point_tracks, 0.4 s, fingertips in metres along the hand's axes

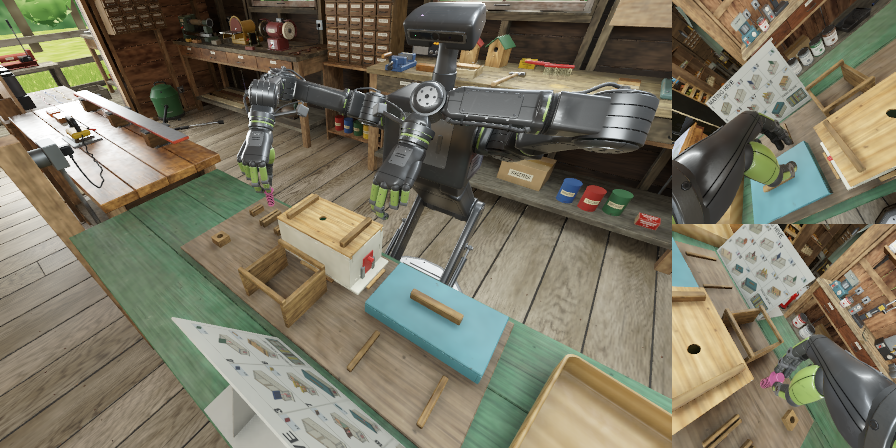R -180 -99 790, 1 79 62, -17 61 -77, 11, tips 15 33 125, 24 58 126, 6 60 126, -10 42 60, -22 40 54. L 111 -35 658, 5 77 63, 64 -51 58, 25, tips 15 -27 124, 24 -67 126, 6 -67 125, -10 -40 66, -21 -39 60. Base. Camera 646, -4 -77 -63
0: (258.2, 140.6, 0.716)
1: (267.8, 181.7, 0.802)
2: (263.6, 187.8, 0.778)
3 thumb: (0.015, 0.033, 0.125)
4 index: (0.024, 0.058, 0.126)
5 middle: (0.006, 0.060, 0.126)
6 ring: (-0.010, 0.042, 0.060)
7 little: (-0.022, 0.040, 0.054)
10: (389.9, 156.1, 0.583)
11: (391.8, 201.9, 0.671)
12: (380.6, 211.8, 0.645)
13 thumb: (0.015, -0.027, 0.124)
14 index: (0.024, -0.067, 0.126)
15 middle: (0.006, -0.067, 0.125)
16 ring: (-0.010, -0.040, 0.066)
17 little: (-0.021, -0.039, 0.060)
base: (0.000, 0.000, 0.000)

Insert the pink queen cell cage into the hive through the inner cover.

0: (302.2, 137.6, 0.690)
1: (306.4, 181.3, 0.773)
2: (304.4, 185.4, 0.757)
3 thumb: (0.015, 0.039, 0.123)
4 index: (0.023, 0.056, 0.125)
5 middle: (0.007, 0.055, 0.124)
7 little: (-0.021, 0.040, 0.054)
10: (390.2, 156.1, 0.582)
11: (392.0, 201.8, 0.671)
12: (380.7, 211.8, 0.645)
13 thumb: (0.015, -0.026, 0.124)
14 index: (0.024, -0.067, 0.125)
17 little: (-0.021, -0.039, 0.059)
